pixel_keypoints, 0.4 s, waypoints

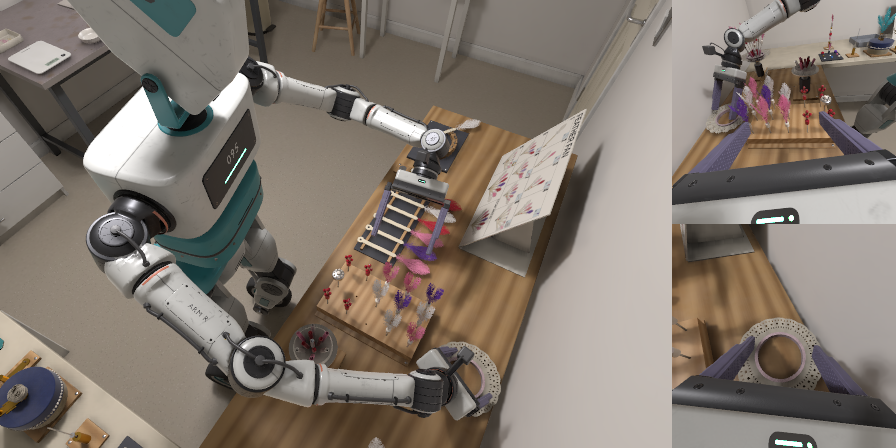R 303 345 932, 57 18 80, 50 70 -51, 107. L 162 42 1000, -34 94 -8, -92 -31 23, 128. Base. Camera 1006, -1 -58 -82

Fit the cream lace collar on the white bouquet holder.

R610734511 L580456500 B500500500
